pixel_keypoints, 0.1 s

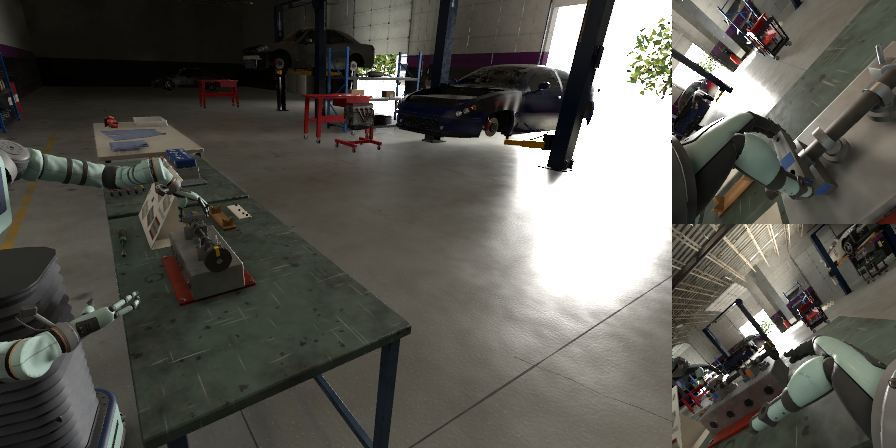R -534 180 882, -14 -33 93, 99 -12 11, 81, tips 13 -10 103, 18 89 104, 3 90 105. L -502 -25 1298, -1 92 38, -85 19 -49, 72, tips 13 1 105, 18 -83 105, 4 -83 106. Base. Camera 666, 2 -92 -38

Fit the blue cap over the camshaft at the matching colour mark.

R254655500 L353441502346494505369487499t501481501i499513502m500505500 B500500500
